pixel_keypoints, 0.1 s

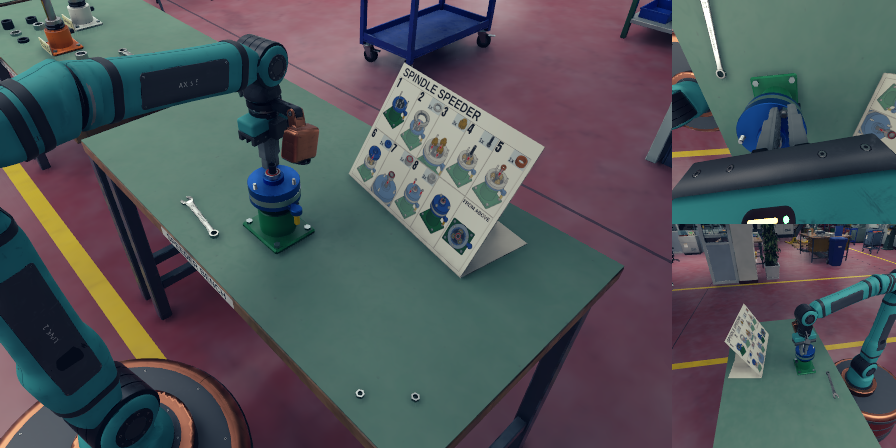R -140 -133 1111, 0 75 66, 65 -51 57, 12. Camera 789, -1 -75 -66

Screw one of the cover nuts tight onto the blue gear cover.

R429331500430407504438404496
